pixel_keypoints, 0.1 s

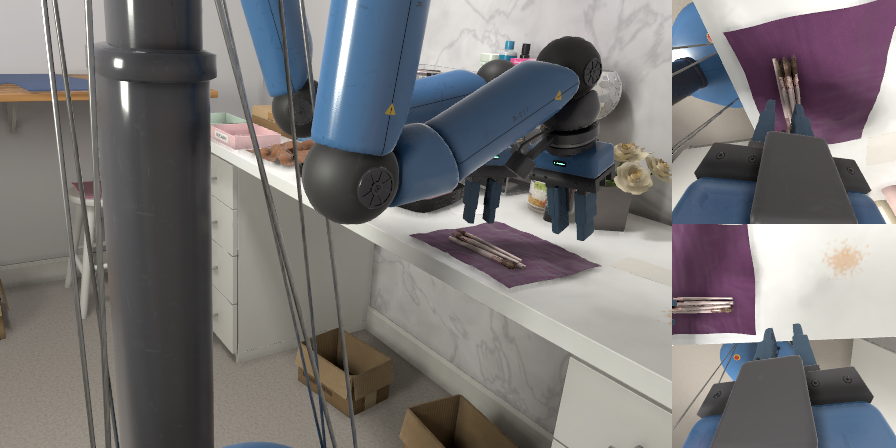R 328 2 830, 22 85 48, 64 25 -72, 26. L 248 -16 1038, -6 95 32, 98 0 19, 26. Base. Camera 1126, 6 -94 -32

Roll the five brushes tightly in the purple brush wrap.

R728385507715498505746508507 L647381504650484500625482507 B500500500
